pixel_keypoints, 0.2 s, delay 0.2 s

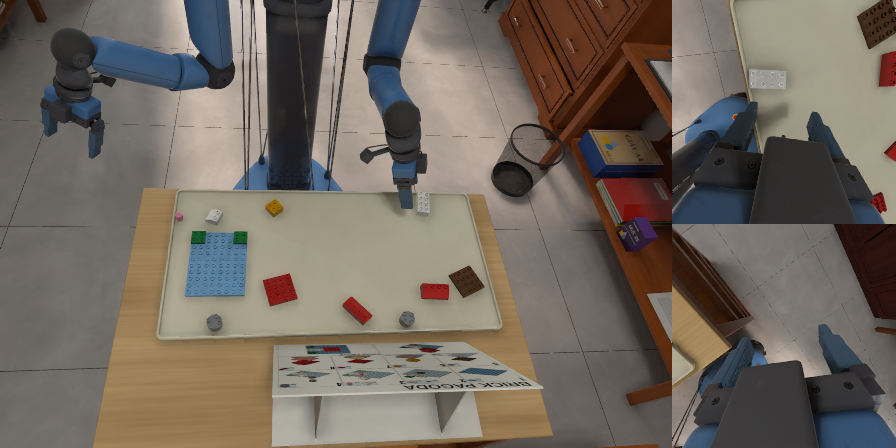R -586 -186 994, -39 65 65, -89 -46 -7, 94. L 180 -80 1095, 20 62 76, -24 78 -58, 73. Base. Camera 949, 12 -52 -84

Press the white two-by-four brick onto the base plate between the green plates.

R238307500 L586407529590474534589431529 B500500500
